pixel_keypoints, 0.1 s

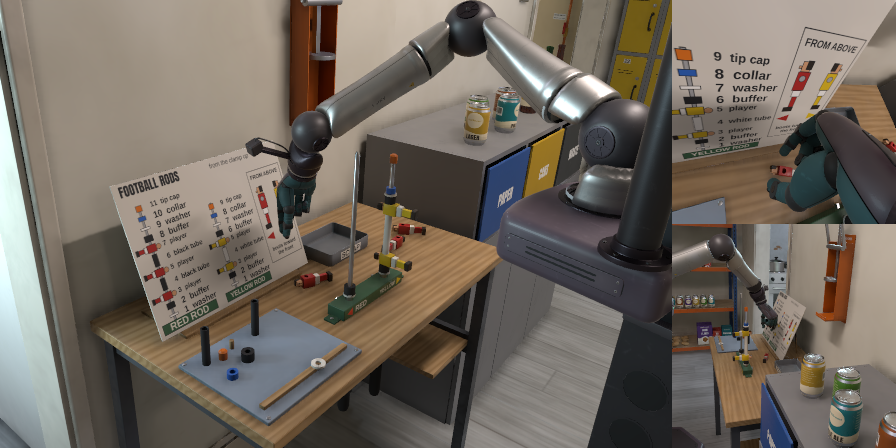R -107 11 1213, -10 98 16, -25 -18 95, 17, tips 15 24 124, 15 70 125, 6 43 74, -10 40 66, -22 39 60. Base. Camera 652, 4 -91 -41

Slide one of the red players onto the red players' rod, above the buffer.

R458440543465523544461520542t500500500i500499500m500500500r500500500l500500500 B500500500
